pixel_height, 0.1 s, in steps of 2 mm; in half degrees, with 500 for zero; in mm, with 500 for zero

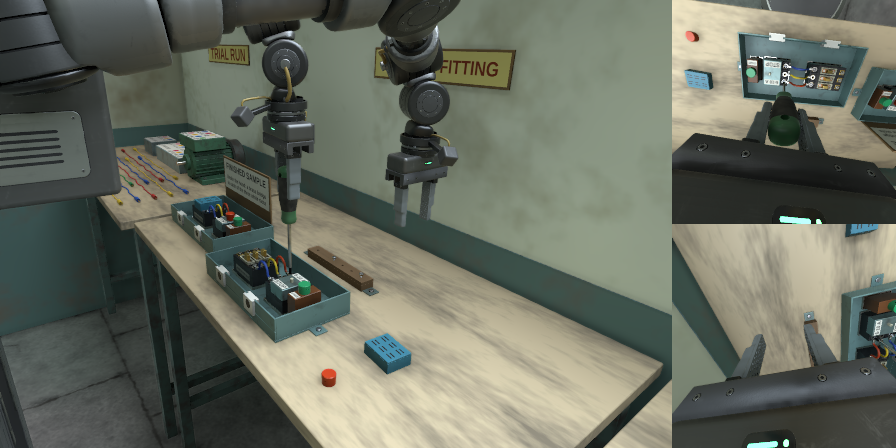R 149 290 786, 0 100 0, -81 0 -59, 54. L -79 233 759, 1 100 0, -48 0 87, 34. Camera 1272, 1 36 93, 100 -2 0

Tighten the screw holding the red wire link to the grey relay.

R412215491 L287192516500564501467
